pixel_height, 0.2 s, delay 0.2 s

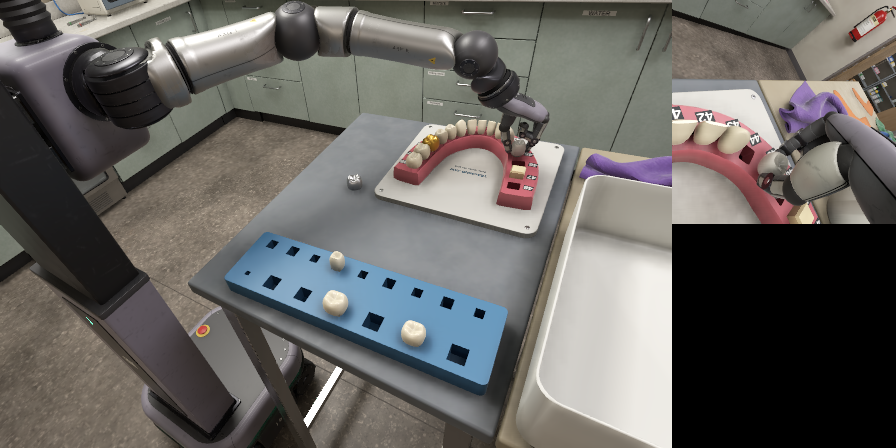R 282 419 621, 1 100 -1, 99 -1 -14, 10, tips 13 22 104, 13 52 106, 5 38 53, -9 36 47. Base. Camera 477, -9 67 74, 99 13 0

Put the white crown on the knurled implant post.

R518148053500500500490t501512497i502487496m500500500r500500500 B500500500
